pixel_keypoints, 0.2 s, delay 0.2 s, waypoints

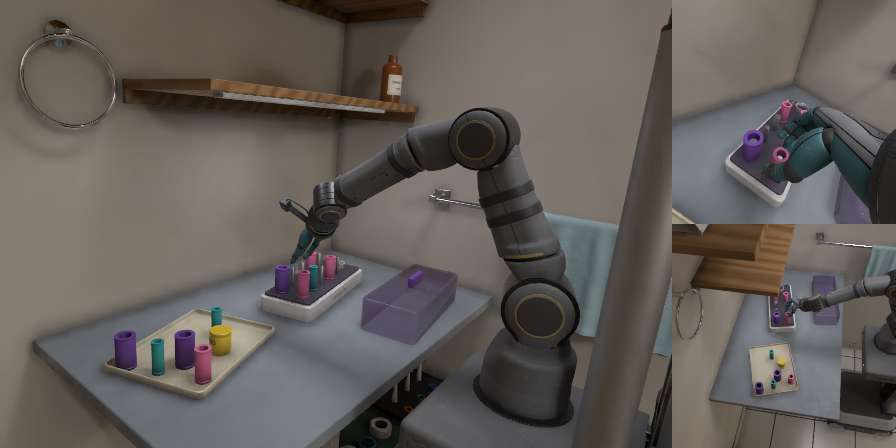R -85 73 1020, -52 78 36, 32 -21 92, 40, tips 13 13 104, 18 66 105, 3 65 105. Base. Camera 466, 6 -97 -23

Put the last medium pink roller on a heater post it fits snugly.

R462507398427585382435569398t500500500i500501500m500500500 B500500500
